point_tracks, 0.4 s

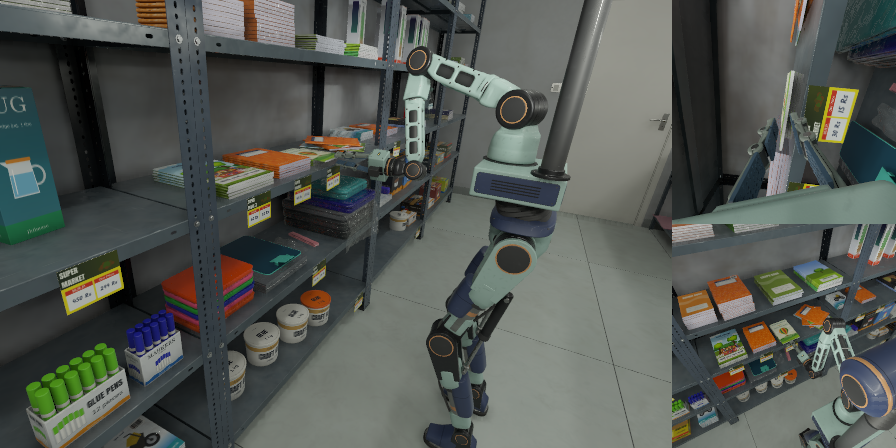R 20 -239 1369, -89 -21 40, 13 72 68, 24. Base. Camera 1263, 5 -92 -38
0: (370.4, 163.1, 1.321)
1: (339.5, 153.2, 1.354)
2: (341.0, 163.2, 1.384)
base: (0.000, 0.000, 0.000)

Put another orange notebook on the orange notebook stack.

0: (370.1, 155.4, 1.315)
1: (339.1, 149.3, 1.359)
2: (340.7, 160.8, 1.379)
